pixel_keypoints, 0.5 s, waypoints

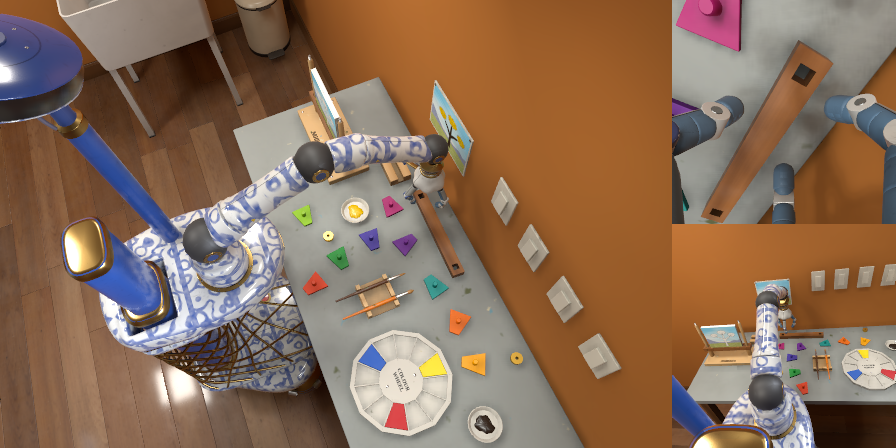R 269 -84 1569, 8 43 90, 94 -32 7, 67, tips 0 -41 147, 36 21 147, -36 21 147. Base. Camera 2285, -8 -43 -90

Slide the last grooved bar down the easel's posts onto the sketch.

R607470493589505494616490493t500500500i500500500m500500500
